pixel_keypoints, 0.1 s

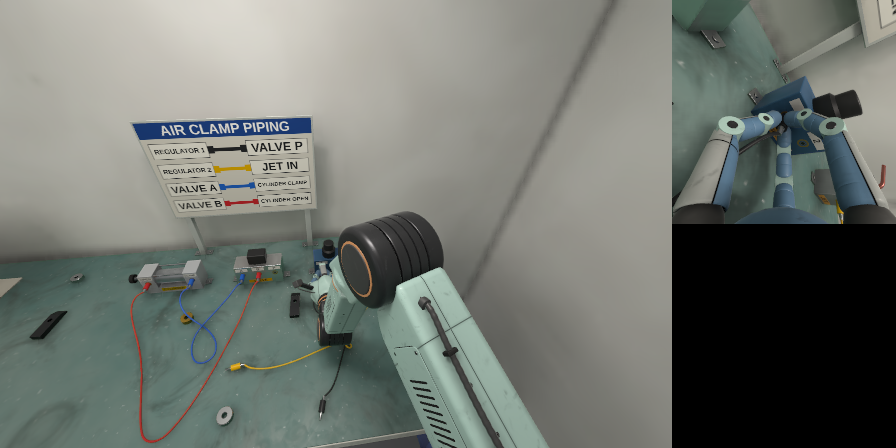R -45 153 824, -16 -37 92, 83 -55 -7, 7, tips 0 -12 145, 9 4 144, -12 7 146. Base. Head -7 38. Camera 1522, 0 -79 -61

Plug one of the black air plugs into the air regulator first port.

R490603501483571500488566501t500498500i501501500m499501500 B500500500
